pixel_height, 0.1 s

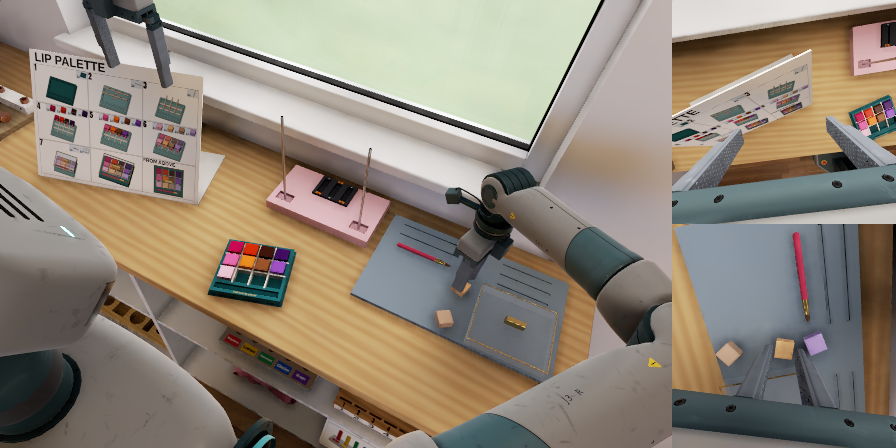R 317 762 522, 0 100 0, 72 0 70, 35. L -369 496 819, 0 100 0, 89 0 -45, 128. Base. Camera 813, 4 76 65, 100 -6 0

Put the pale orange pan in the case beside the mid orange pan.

R462281036500500500499 L138069318500500500500 B500500500
